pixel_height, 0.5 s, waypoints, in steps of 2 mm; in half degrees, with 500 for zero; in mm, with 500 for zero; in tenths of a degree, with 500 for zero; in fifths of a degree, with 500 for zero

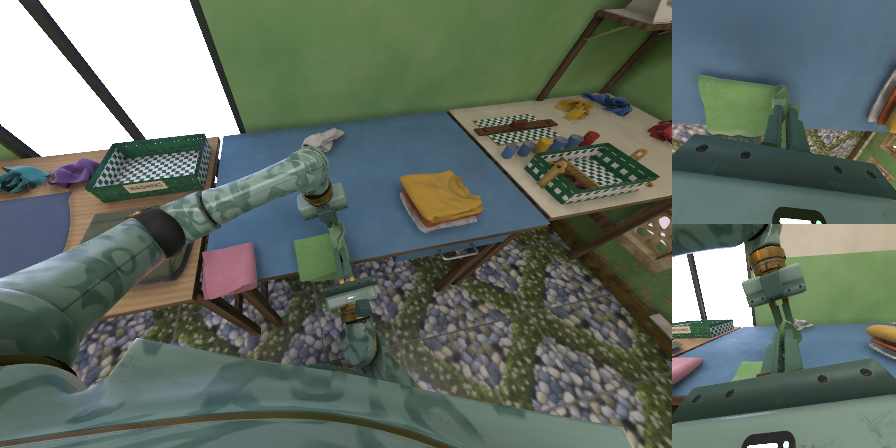R 9 483 259, -25 -24 94, 96 -18 20, 4. L -10 498 363, 22 97 9, 95 -24 19, 8. Base. Head 9 54. Camera 1370, 0 81 58, 100 0 0

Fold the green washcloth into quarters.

R325257438508500459496 L322224433501500494499 B500500500
